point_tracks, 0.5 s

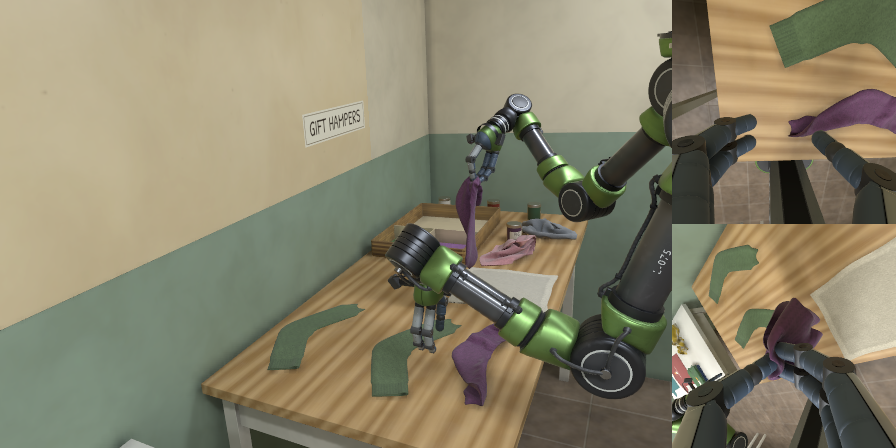R 393 -127 1490, -30 95 2, 77 23 60, 0, tips 0 -14 142, 12 0 144, -12 -1 146. L 197 224 1079, 12 91 39, 50 -39 77, 55, tips 0 37 145, 12 -35 146, -12 -35 147. Base. Camera 1500, -8 -95 -29
0: (488.9, 136.5, 1.488)
1: (473.5, 176.5, 1.484)
2: (477.9, 178.5, 1.496)
3: (0.000, -0.014, 0.142)
4: (0.012, 0.000, 0.144)
5: (-0.012, -0.001, 0.146)
10: (429.4, 281.8, 1.032)
11: (438.7, 323.6, 1.107)
12: (425.3, 344.0, 1.050)
13: (0.000, 0.037, 0.145)
14: (0.012, -0.035, 0.146)
15: (-0.012, -0.035, 0.147)
base: (0.000, 0.000, 0.000)

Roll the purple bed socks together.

0: (489.0, 136.5, 1.488)
1: (473.6, 176.5, 1.484)
2: (477.9, 178.5, 1.496)
3: (0.000, 0.003, 0.134)
4: (0.012, -0.014, 0.137)
5: (-0.012, -0.018, 0.136)
10: (466.3, 306.3, 1.075)
11: (478.4, 351.5, 1.132)
12: (455.0, 365.6, 1.089)
14: (0.012, -0.036, 0.146)
15: (-0.012, -0.036, 0.146)
